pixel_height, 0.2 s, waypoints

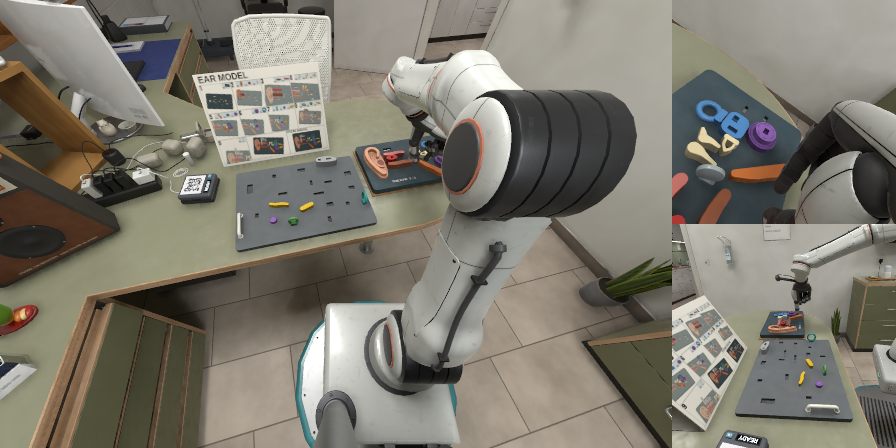R 290 497 606, 3 100 2, 98 -3 22, 6, tips 21 46 176, 22 85 178, 9 62 105, -14 57 94, -30 56 84. Camera 602, 0 83 56, 100 0 0

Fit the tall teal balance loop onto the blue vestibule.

R398167104499499503497t501503500i500498500m499500500r500500501l500499500
